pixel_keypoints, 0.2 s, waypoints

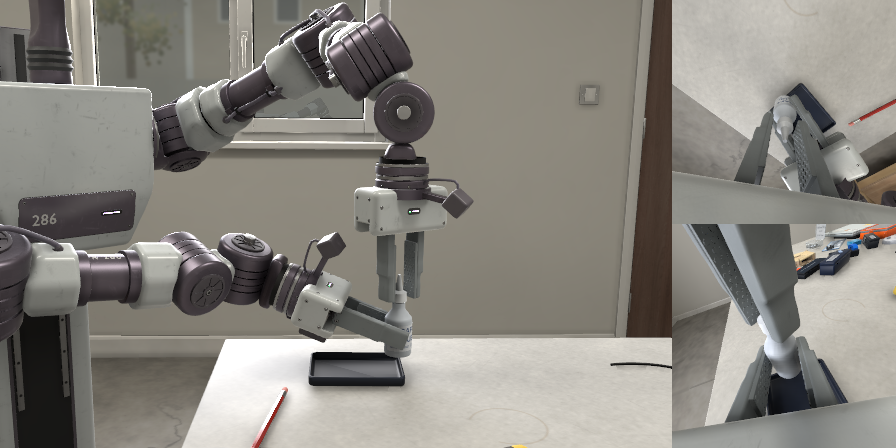R 89 139 791, 93 36 -8, -14 16 -98, 31. L 78 93 786, -1 99 16, -84 8 -53, 28. Camera 311, 1 -99 -16

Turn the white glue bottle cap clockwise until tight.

R481612500571657497569675504 L564467500553618489569605509
